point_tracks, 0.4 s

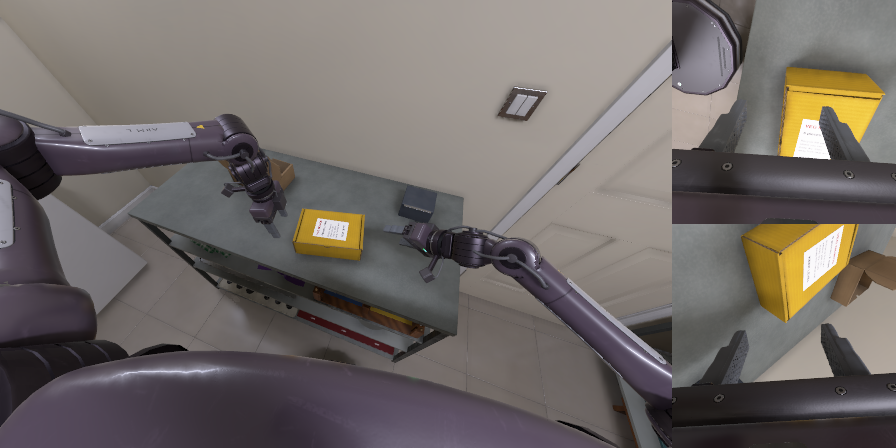R 175 34 653, -54 -9 84, -70 -50 -51, 70. L -166 -2 663, 14 61 78, 13 -79 60, 70. Base. Head 9 53. Camera 711, 0 -60 -80
0: (432.4, 241.4, 0.553)
1: (403.5, 241.9, 0.676)
2: (386.2, 227.2, 0.630)
10: (263.0, 193.6, 0.570)
11: (282.8, 210.9, 0.690)
12: (274.4, 234.9, 0.637)
base: (0.000, 0.000, 0.000)
head: (0.163, 0.921)

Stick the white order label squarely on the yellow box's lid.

done
